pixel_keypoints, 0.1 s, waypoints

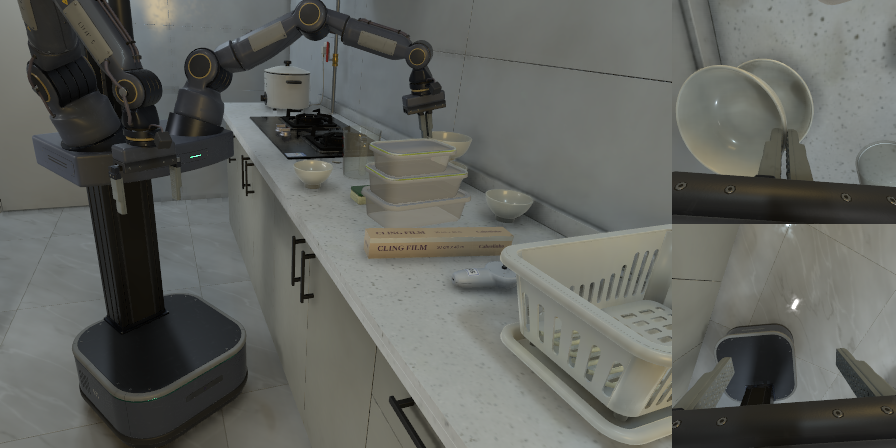R -385 -49 959, -6 92 40, -64 27 -72, 110. L 264 -259 1346, 17 89 42, -97 22 -7, 5. Base. Camera 1264, 6 -92 -39

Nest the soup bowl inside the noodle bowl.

R308378500342453500284475500 L582322508584383508589382508 B501500500
